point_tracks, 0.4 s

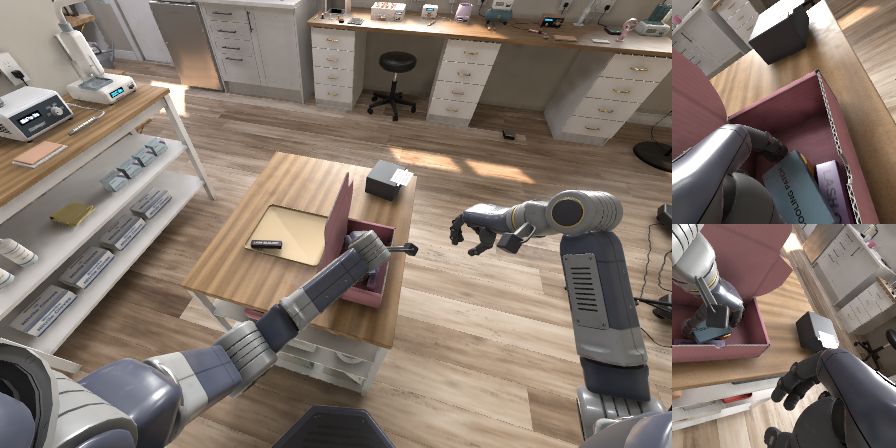R 294 47 621, 0 64 77, -52 -66 55, 24, tips 15 27 124, 24 66 126, 6 67 125, -10 40 66, -21 39 60. L 79 101 794, 0 64 77, 4 77 -64, 91, tips 15 7 125, 24 -98 126, 6 -100 125, -10 -41 60, -22 -40 55. Base. Head 4 50. Camera 1510, 0 -64 -77
0: (486.8, 207.7, 0.529)
1: (472.1, 250.7, 0.609)
2: (457.1, 237.2, 0.633)
3: (0.015, 0.027, 0.124)
4: (0.024, 0.066, 0.126)
5: (0.006, 0.067, 0.125)
6: (-0.010, 0.040, 0.066)
7: (-0.021, 0.039, 0.060)
10: (365.7, 232.5, 0.702)
11: (364.2, 274.8, 0.759)
12: (360.3, 242.4, 0.830)
13: (0.015, 0.007, 0.125)
14: (0.024, -0.098, 0.126)
15: (0.006, -0.100, 0.125)
16: (-0.010, -0.041, 0.060)
17: (-0.022, -0.040, 0.055)
base: (0.000, 0.000, 0.000)
head: (0.070, 0.871)

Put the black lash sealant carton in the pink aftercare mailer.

0: (486.8, 207.7, 0.528)
1: (472.2, 250.8, 0.608)
2: (457.0, 237.2, 0.633)
6: (-0.010, 0.040, 0.065)
10: (366.0, 230.1, 0.695)
11: (364.5, 273.3, 0.751)
12: (360.5, 240.3, 0.823)
13: (0.015, 0.006, 0.125)
14: (0.024, -0.100, 0.126)
16: (-0.010, -0.041, 0.063)
17: (-0.021, -0.039, 0.059)
head: (0.068, 0.872)
